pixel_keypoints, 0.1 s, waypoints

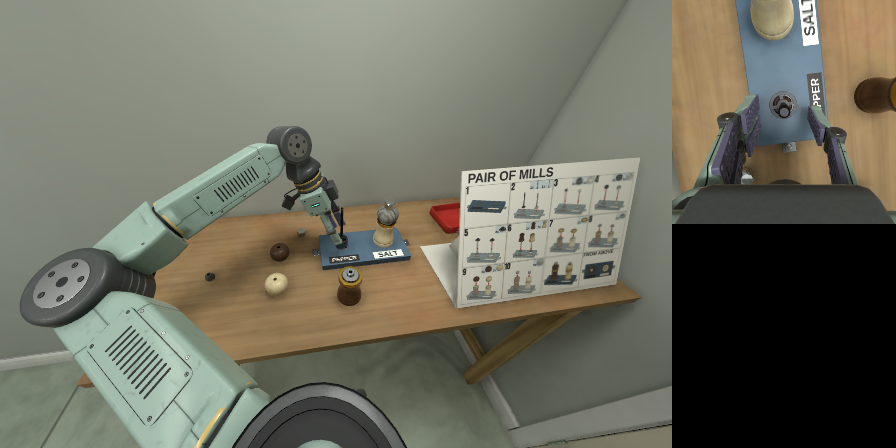R 1 16 589, 38 69 61, 2 66 -75, 55. Base. Head -9 41. Camera 1339, 0 -75 -66

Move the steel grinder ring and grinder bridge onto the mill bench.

R483462516501500513501528515 B500500500 E504497
